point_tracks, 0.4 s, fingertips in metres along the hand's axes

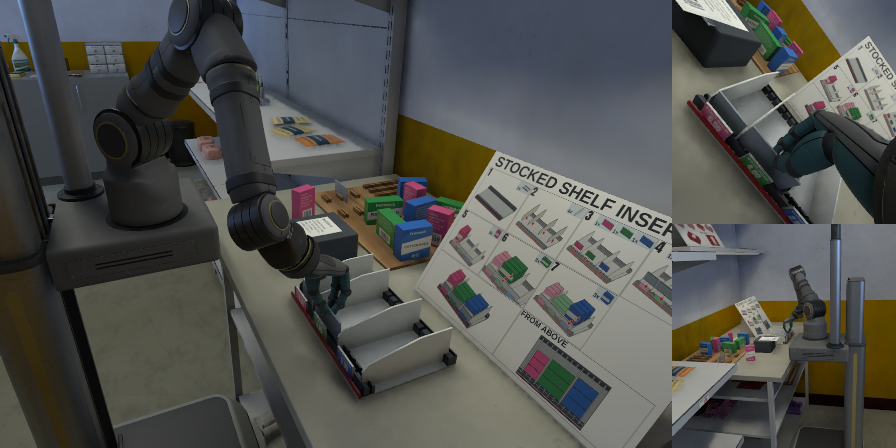R -12 132 717, 3 89 45, 84 -27 48, 0, tips 13 32 104, 17 45 105, 3 43 106. Base. Camera 495, 3 -90 -44
0: (324.6, 239.8, 0.662)
1: (322.3, 307.0, 0.712)
2: (332.7, 302.6, 0.722)
3 thumb: (0.013, 0.032, 0.104)
4 index: (0.017, 0.045, 0.105)
5 middle: (0.003, 0.043, 0.106)
base: (0.000, 0.000, 0.000)

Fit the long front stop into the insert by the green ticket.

0: (324.5, 245.3, 0.667)
1: (322.1, 311.7, 0.717)
2: (332.7, 307.1, 0.726)
3 thumb: (0.012, 0.037, 0.102)
4 index: (0.017, 0.042, 0.104)
5 middle: (0.004, 0.040, 0.105)
